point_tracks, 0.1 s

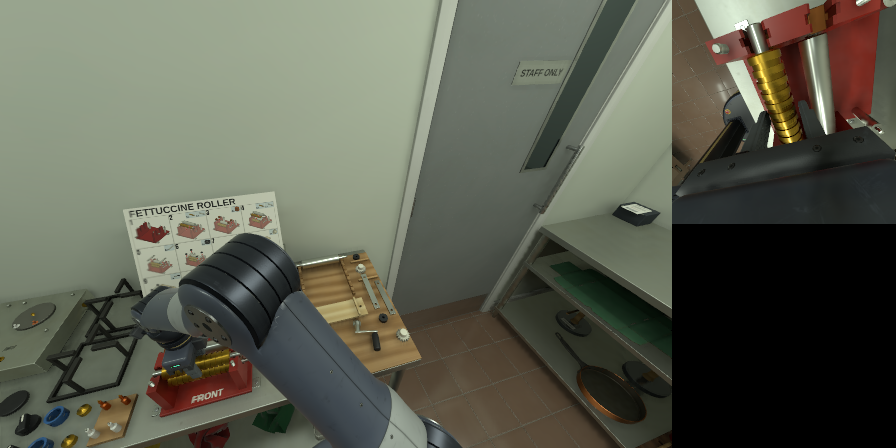R -344 345 604, 0 81 59, -26 -57 78, 42. Base. Camera 749, 0 -81 -59
0: (178.7, 335.9, 0.533)
1: (194.6, 374.8, 0.580)
2: (199.1, 349.4, 0.628)
base: (0.000, 0.000, 0.000)

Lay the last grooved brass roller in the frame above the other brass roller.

0: (179.2, 335.7, 0.533)
1: (195.0, 375.3, 0.578)
2: (199.7, 348.6, 0.629)
